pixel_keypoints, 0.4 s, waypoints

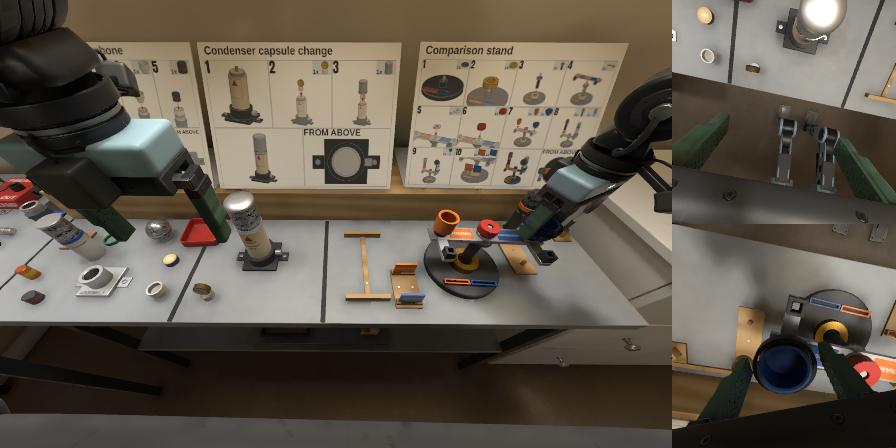R 375 1 408, 0 66 75, -92 29 -26, 70. L -195 7 265, 0 66 75, 100 1 -2, 110. Base. Head 1 49. Camera 465, 0 -66 -75

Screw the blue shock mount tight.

R761417499705479526701522471 L250360500 E501500
